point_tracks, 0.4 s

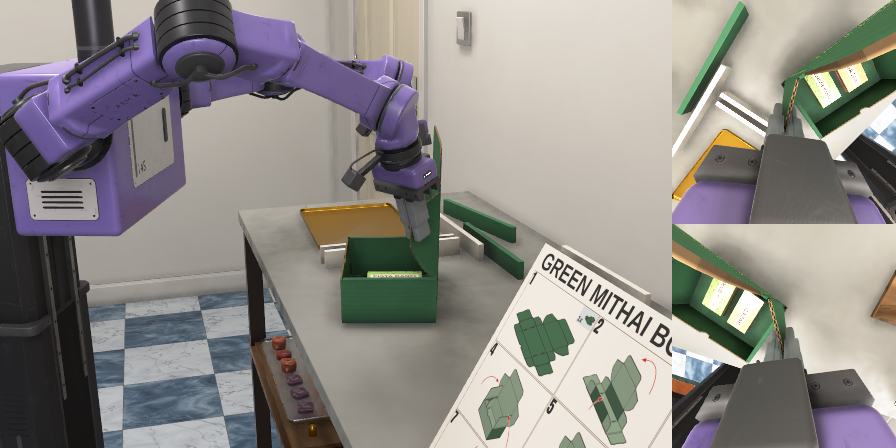R 127 9 1306, 24 85 47, 67 20 -72, 6. L 147 -70 1580, 21 98 4, -76 18 -62, 6. Base. Camera 539, -3 -96 -27
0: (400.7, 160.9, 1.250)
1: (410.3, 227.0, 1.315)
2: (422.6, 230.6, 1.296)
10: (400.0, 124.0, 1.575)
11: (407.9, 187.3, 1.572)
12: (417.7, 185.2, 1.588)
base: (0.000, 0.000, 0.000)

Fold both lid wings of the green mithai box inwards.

0: (384.6, 153.8, 1.311)
1: (406.5, 222.1, 1.350)
2: (406.9, 225.6, 1.331)
10: (386.3, 130.4, 1.520)
11: (405.3, 193.0, 1.538)
12: (405.4, 190.4, 1.557)
base: (0.000, 0.000, 0.001)
